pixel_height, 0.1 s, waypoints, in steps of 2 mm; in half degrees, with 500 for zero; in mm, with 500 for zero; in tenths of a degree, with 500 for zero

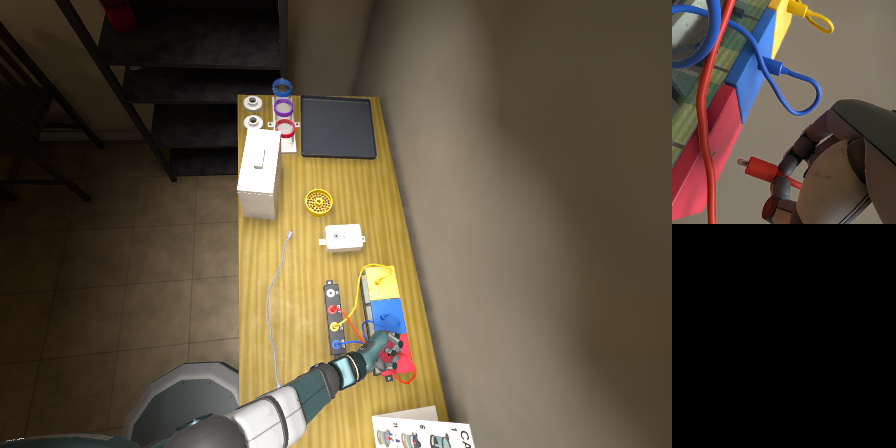R 292 859 14, 88 41 -26, 33 -12 94, 0, tips 17 36 106, 19 53 108, 6 45 62. Base. Camera 1818, 13 91 39, 99 -14 0

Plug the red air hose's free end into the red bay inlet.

R398354470499500497501t501508496i501492496m500499501 B499500500
